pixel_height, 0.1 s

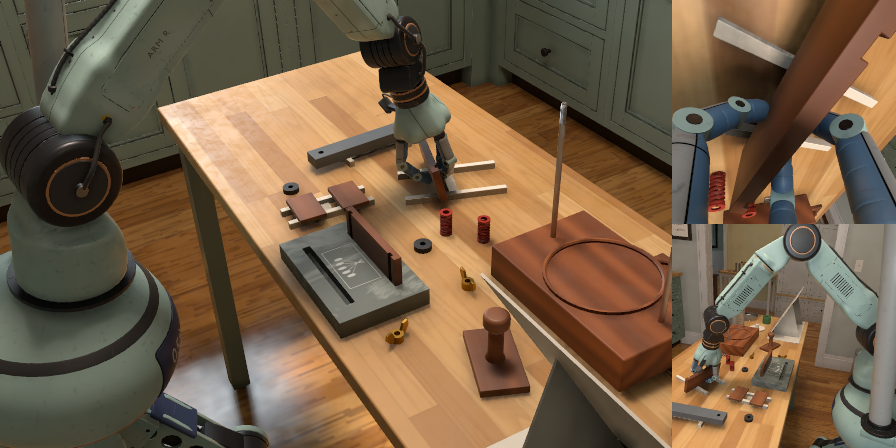R 115 749 1198, 29 96 2, 95 -29 8, 6, tips 0 -22 144, 4 1 140, -6 1 141. Base. Camera 779, -5 57 82, 100 8 0

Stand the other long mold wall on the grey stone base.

R440171029500500500508t500517492i478489484m523489483 B500500500
